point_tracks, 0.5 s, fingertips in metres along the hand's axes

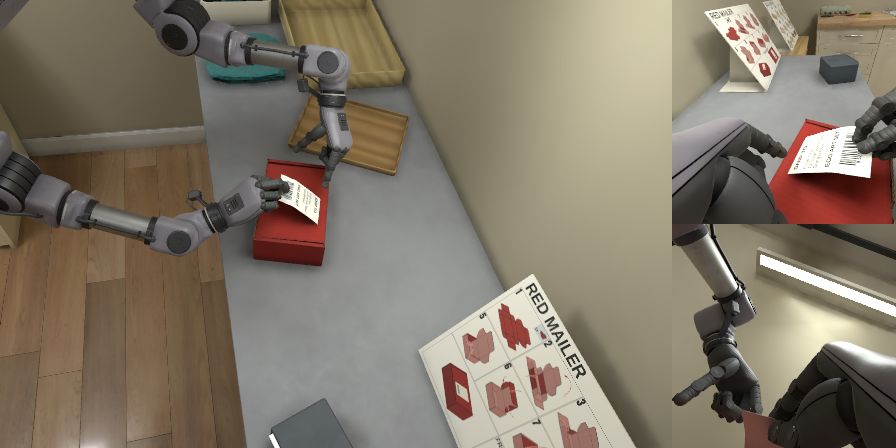R -117 -78 1082, 76 -14 63, 48 -53 -70, 0, tips 15 39 124, 21 50 126, 5 51 123, -12 43 56, -28 40 51. L -52 -133 1149, -53 68 50, -63 -72 30, 71, tips 15 12 123, 26 -105 125, 5 -44 74, -11 -40 66, -27 -38 60. Base. Camera 986, 12 -58 -80
0: (230.9, 192.8, 1.006)
1: (278.8, 189.5, 1.089)
2: (282.6, 184.1, 1.075)
3 thumb: (0.015, 0.039, 0.124)
4 index: (0.021, 0.050, 0.126)
5 middle: (0.005, 0.051, 0.123)
6 ring: (-0.012, 0.043, 0.056)
7 little: (-0.028, 0.040, 0.051)
10: (340.5, 123.8, 1.088)
11: (300.0, 151.2, 1.162)
12: (324.7, 178.4, 1.135)
13 thumb: (0.015, 0.012, 0.123)
14 index: (0.026, -0.105, 0.125)
15 middle: (0.005, -0.044, 0.074)
16 ring: (-0.011, -0.040, 0.066)
17 little: (-0.027, -0.038, 0.060)
base: (0.000, 0.000, 0.000)

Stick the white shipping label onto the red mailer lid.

0: (225.6, 199.9, 1.024)
1: (272.9, 196.0, 1.107)
2: (276.6, 190.8, 1.093)
3 thumb: (0.017, 0.049, 0.121)
4 index: (0.020, 0.044, 0.124)
5 middle: (0.005, 0.047, 0.121)
10: (334.4, 137.1, 1.083)
11: (294.0, 163.5, 1.157)
12: (318.7, 191.3, 1.131)
13 thumb: (0.015, 0.012, 0.124)
14 index: (0.026, -0.104, 0.125)
